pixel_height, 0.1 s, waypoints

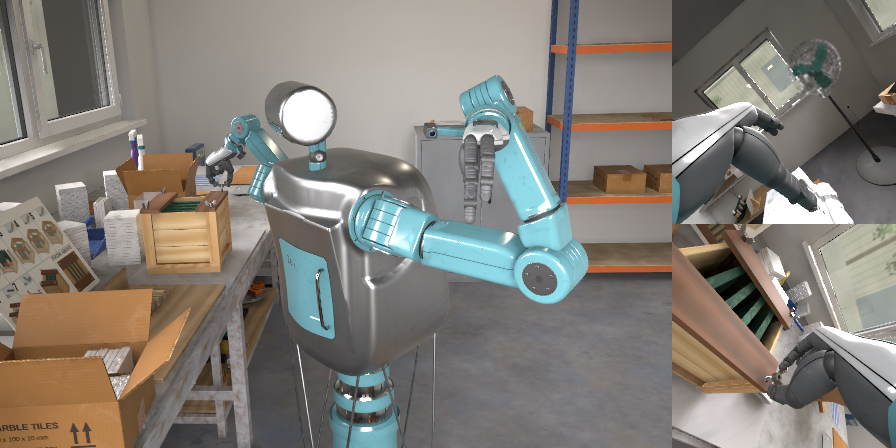R -379 437 2046, 4 94 33, -99 -2 16, 14, tips 15 28 124, 15 70 125, 7 45 63. L 174 218 839, -15 85 -50, 11 51 85, 96, tips 15 12 123, 21 -106 124, 4 -106 125. Base. Camera 666, -1 27 96, 100 3 0

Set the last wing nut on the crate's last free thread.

R221183225500500500486t501508498i501492498m500500500 L472203447500500500500t500500500 B500500500
